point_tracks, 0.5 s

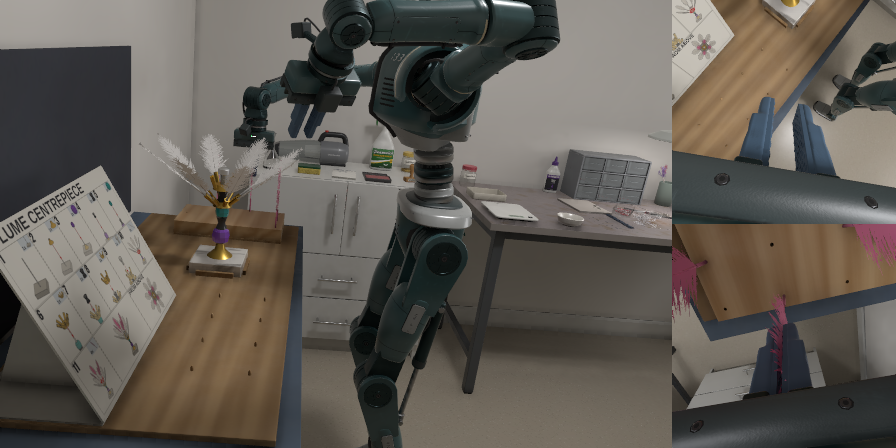R -241 -150 1657, -10 95 30, -99 -9 -6, 1. L -56 -157 951, -35 61 71, 88 -6 48, 18. Base. Camera 548, 11 -95 -30
0: (254.0, 129.3, 1.621)
1: (255.0, 171.2, 1.658)
2: (247.7, 170.5, 1.656)
10: (325.3, 70.3, 0.866)
11: (311.2, 128.4, 0.960)
12: (290.4, 127.9, 0.942)
base: (0.000, 0.000, 0.000)

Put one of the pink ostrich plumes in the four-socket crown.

0: (255.7, 98.1, 1.577)
1: (255.9, 141.8, 1.612)
2: (248.7, 141.0, 1.611)
10: (325.5, 70.3, 0.866)
11: (311.4, 128.4, 0.960)
12: (290.6, 127.9, 0.942)
